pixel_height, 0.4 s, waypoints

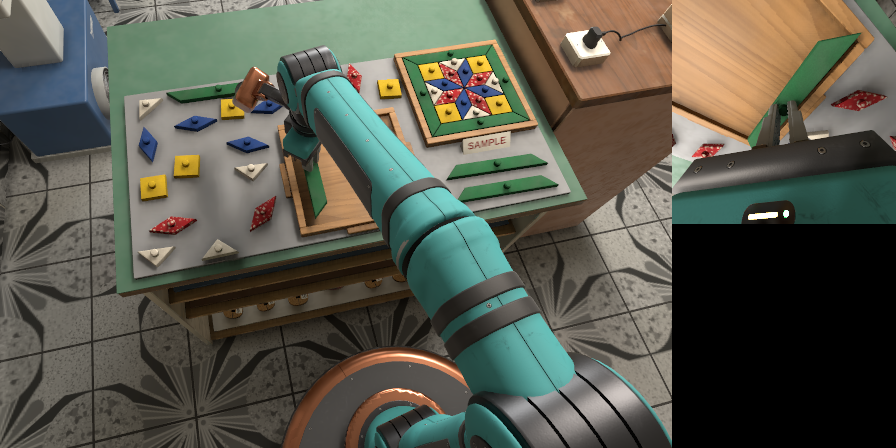R -13 746 474, 0 100 0, -48 0 -88, 12. Base. Camera 815, 4 91 41, 100 -5 0

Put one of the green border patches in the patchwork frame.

R305162064500500500488 B500500500
